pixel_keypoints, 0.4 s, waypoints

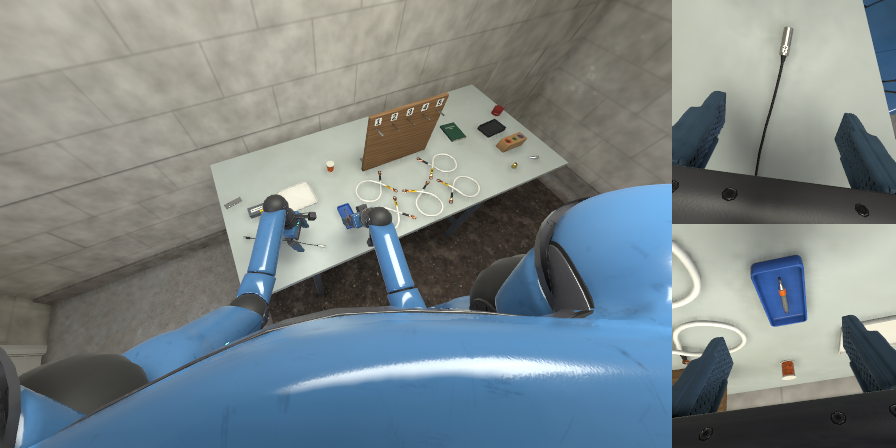R 81 -30 914, -22 -6 97, -92 34 -19, 94. L -131 52 901, 25 48 84, -11 88 -47, 94. Camera 909, 0 -47 -88

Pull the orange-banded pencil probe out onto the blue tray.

done
